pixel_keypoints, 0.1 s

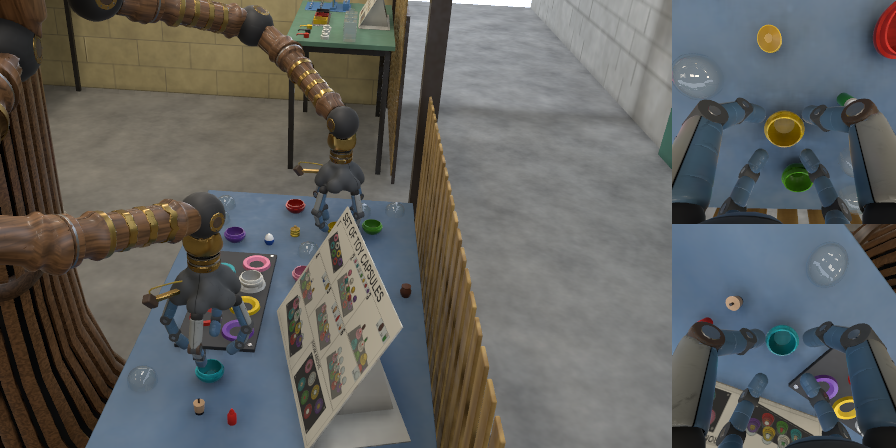R -248 231 1346, -5 87 48, 11 -48 87, 71, tips 0 -46 179, 45 0 179, 0 45 179, -45 0 179. L 4 -9 1884, -5 87 49, -69 -38 61, 69, tips 0 44 179, 45 0 179, 0 -45 179, -45 0 179. Base. Camera 950, 5 -87 -49

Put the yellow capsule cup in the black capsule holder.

R370600500t500500500i500500500m500500500r500500500 L503441504492494500509507508t500487500i488500500m500512500r512500500 B500500500
